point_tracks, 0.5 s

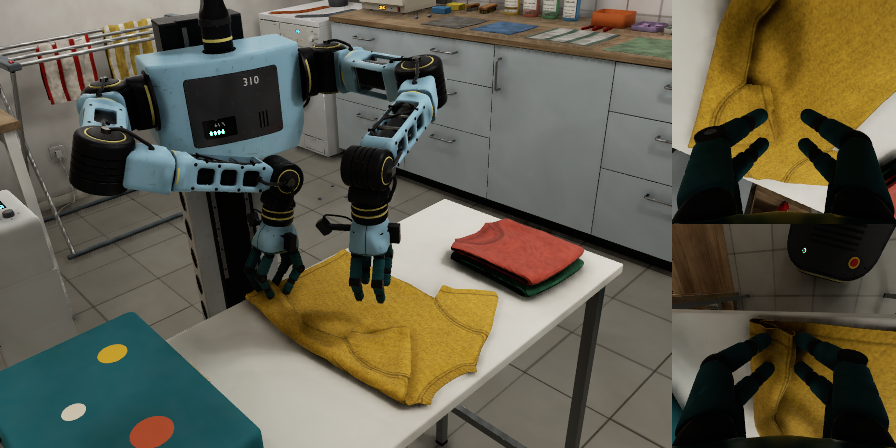R -121 120 1204, -9 94 34, 75 -16 64, 24, tips 19 -21 131, 19 19 130, -19 19 131, -19 -19 131. L 64 107 1076, 6 88 46, 25 -47 85, 33, tips 19 25 131, 19 -25 131, -19 -25 131, -19 25 131. Base. Camera 688, -6 -88 -47
0: (275.8, 227.2, 1.163)
1: (262.8, 287.7, 1.190)
2: (281.2, 282.7, 1.218)
3: (0.019, -0.021, 0.131)
4: (0.019, 0.019, 0.130)
5: (-0.019, 0.019, 0.131)
6: (-0.019, -0.019, 0.131)
10: (369.2, 223.8, 1.020)
11: (374.8, 276.8, 1.099)
12: (368.8, 293.8, 1.053)
13: (0.019, 0.025, 0.131)
14: (0.019, -0.025, 0.131)
15: (-0.019, -0.025, 0.131)
16: (-0.019, 0.025, 0.131)
base: (0.000, 0.000, 0.000)

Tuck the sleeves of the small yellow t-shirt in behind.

0: (272.2, 228.2, 1.157)
1: (265.9, 288.2, 1.195)
2: (285.8, 279.6, 1.223)
3: (0.019, -0.020, 0.130)
4: (0.019, 0.017, 0.129)
5: (-0.019, 0.018, 0.129)
6: (-0.019, -0.018, 0.129)
10: (369.3, 223.8, 1.020)
11: (374.9, 276.9, 1.098)
12: (368.9, 293.8, 1.053)
14: (0.019, -0.024, 0.131)
15: (-0.019, -0.026, 0.131)
16: (-0.019, 0.024, 0.131)
